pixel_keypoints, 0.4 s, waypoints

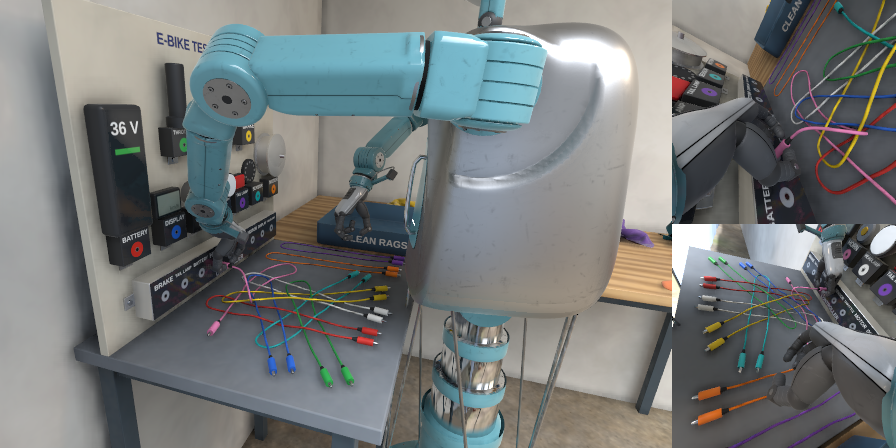R 54 40 1015, 23 96 14, -85 27 -44, 12, tips 17 28 106, 18 66 108, 6 43 74. L -246 98 861, -29 89 36, -26 28 -92, 11, tips 18 -29 107, 18 -65 108, 6 -45 65. Base. Camera 429, 4 -95 -30

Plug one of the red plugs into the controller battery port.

R509455500525518502513525498t500500500i500500500m500500501 L403486493388563489396553497t499501500i500498500m500501508 B500500500
